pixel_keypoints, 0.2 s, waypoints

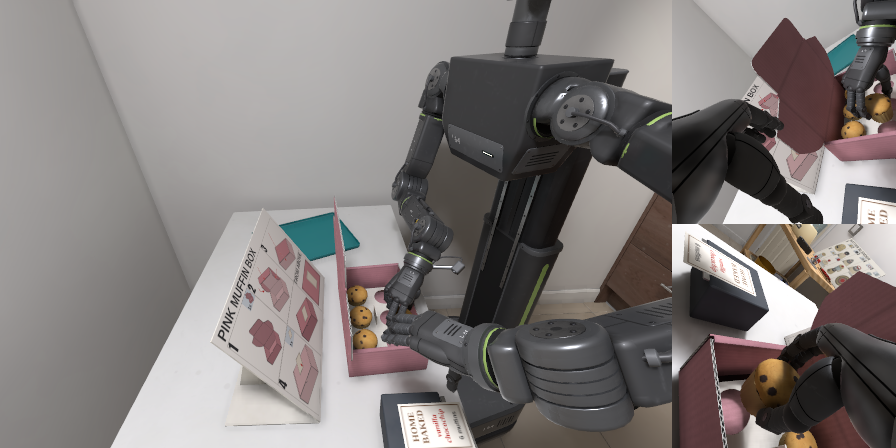R 145 212 687, -11 88 45, -62 29 -72, 45, tips 13 9 104, 20 66 105, 5 67 105, -9 35 48, -18 34 44. L 126 187 436, -13 71 69, 63 59 -50, 81, tips 13 10 103, 18 -89 104, 3 -90 105, -11 -90 102, -24 -88 86. Base. Camera 661, -4 -84 -54

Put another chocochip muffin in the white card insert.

R574576504567632495557649511t500509499i500494499m501496499r500500500l500500500 L619628501t500500500r501500500l500500500 B500500500
